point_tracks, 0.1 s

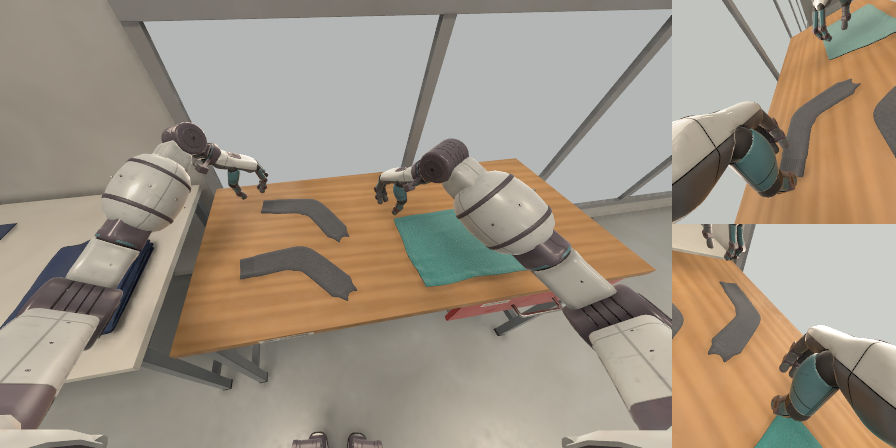R 178 -67 756, 1 67 75, -53 -63 57, 44, tips 21 26 153, 30 90 155, 6 90 154. L -300 -118 803, 0 66 75, -80 45 -39, 44, tips 22 -26 153, 30 -90 155, 6 -90 154. Base. Head 0 49. Camera 1500, 0 -66 -75
0: (394.5, 173.8, 0.666)
1: (394.1, 208.9, 0.738)
2: (381.5, 197.9, 0.774)
3: (0.021, 0.026, 0.153)
4: (0.030, 0.090, 0.155)
5: (0.006, 0.090, 0.154)
10: (240.5, 160.9, 0.712)
11: (242.6, 193.5, 0.790)
12: (259.6, 186.5, 0.815)
13: (0.022, -0.026, 0.153)
14: (0.030, -0.090, 0.155)
15: (0.006, -0.090, 0.154)
base: (0.000, 0.000, 0.000)
head: (0.000, 0.849)

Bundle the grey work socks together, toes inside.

0: (376.7, 176.0, 0.680)
1: (378.2, 210.2, 0.751)
2: (366.3, 199.3, 0.787)
3: (0.022, 0.025, 0.153)
4: (0.030, 0.090, 0.154)
10: (248.4, 159.8, 0.740)
11: (249.4, 190.8, 0.820)
12: (266.3, 185.1, 0.841)
13: (0.022, -0.025, 0.153)
14: (0.030, -0.090, 0.154)
15: (0.006, -0.091, 0.154)
